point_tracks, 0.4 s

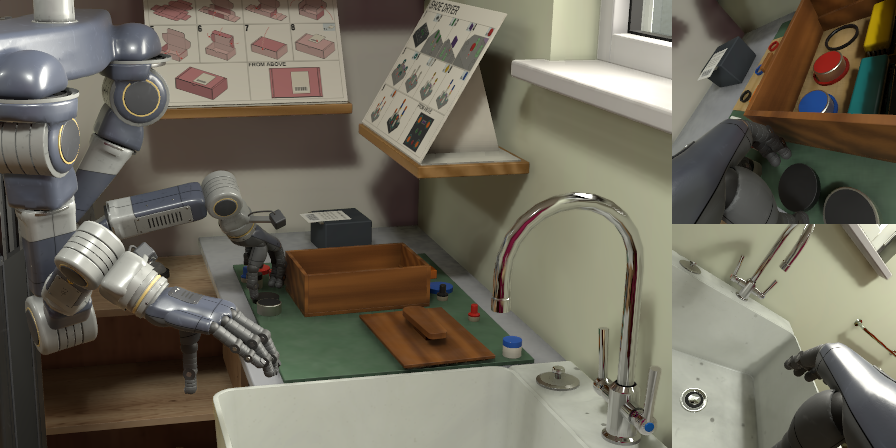R -136 194 1414, 33 92 19, 93 -29 -22, 96, tips 15 -12 123, 21 106 124, 4 106 125, -13 107 122, -28 104 102. L -137 121 2102, 0 96 28, -49 25 -84, 57, tips 14 -11 124, 24 -83 125, 6 -83 125, -10 -40 66, -21 -39 59. Base. Camera 1557, 1 -96 -27
0: (196.9, 288.5, 1.391)
1: (189.6, 384.2, 1.427)
2: (270.9, 361.3, 1.401)
3: (0.015, -0.012, 0.123)
4: (0.021, 0.106, 0.124)
5: (0.004, 0.106, 0.125)
6: (-0.013, 0.107, 0.122)
7: (-0.028, 0.104, 0.102)
10: (263.1, 225.8, 2.068)
11: (253.1, 291.4, 2.070)
12: (274.8, 279.7, 2.134)
13: (0.014, -0.011, 0.124)
14: (0.024, -0.083, 0.125)
15: (0.006, -0.083, 0.125)
16: (-0.010, -0.040, 0.066)
17: (-0.021, -0.039, 0.059)
base: (0.000, 0.000, 0.000)

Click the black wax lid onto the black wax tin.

0: (197.0, 288.5, 1.391)
1: (189.7, 384.2, 1.427)
2: (271.0, 361.2, 1.401)
10: (263.3, 233.8, 2.074)
11: (252.3, 299.4, 2.074)
12: (275.7, 287.3, 2.140)
13: (0.015, -0.009, 0.124)
14: (0.024, -0.084, 0.125)
15: (0.006, -0.085, 0.125)
16: (-0.010, -0.040, 0.065)
